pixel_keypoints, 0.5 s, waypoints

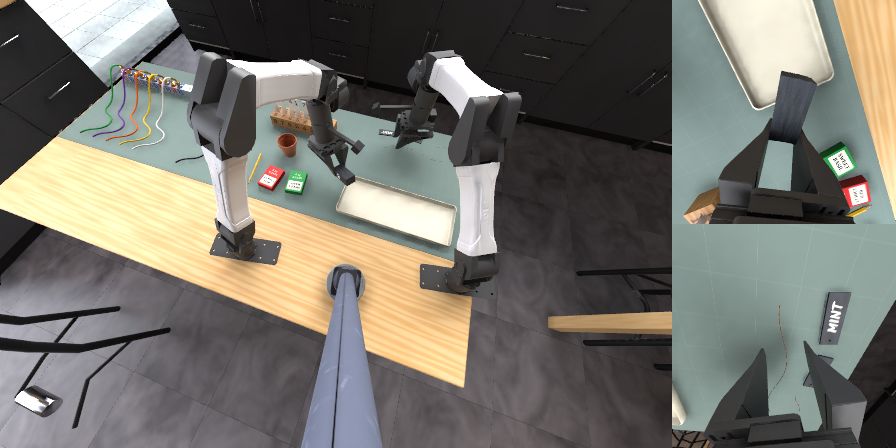R 211 -290 778, 0 42 91, -2 -91 42, 50. L 9 -162 675, 16 58 80, -82 53 -22, 30. Camera 622, 0 -41 -91

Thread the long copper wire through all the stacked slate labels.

R568336520559386526558374508 L495365500496423501508413499
